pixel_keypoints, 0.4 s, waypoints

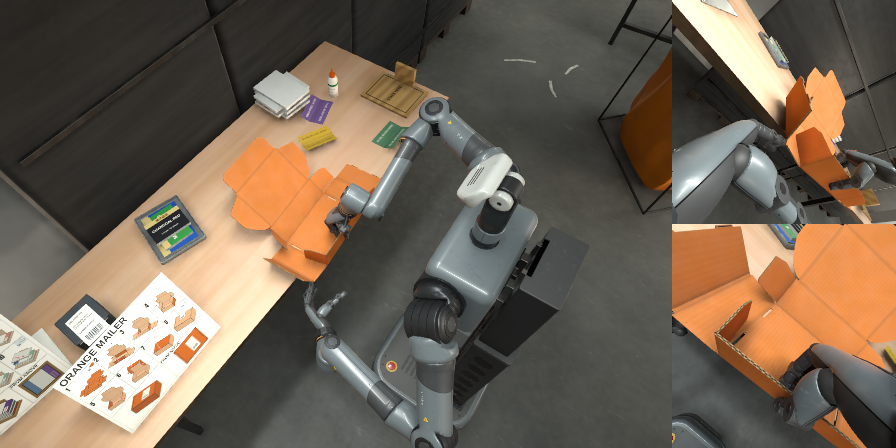R 25 36 1502, 33 62 71, -80 -21 56, 0, tips 17 37 122, 24 53 123, 6 53 122, -13 52 120. L -28 206 1417, 43 -77 46, 85 17 -51, 96, tips 17 14 121, 29 -103 125, 6 -107 125, -18 -107 121. Base. Camera 2237, -4 -51 -86

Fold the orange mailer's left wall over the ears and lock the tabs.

R494480501510516499503514503t503522490i499489495m500493496r500498499 L473626473509587481477573481t500500500i500494498m500500500r500500500 B500500500
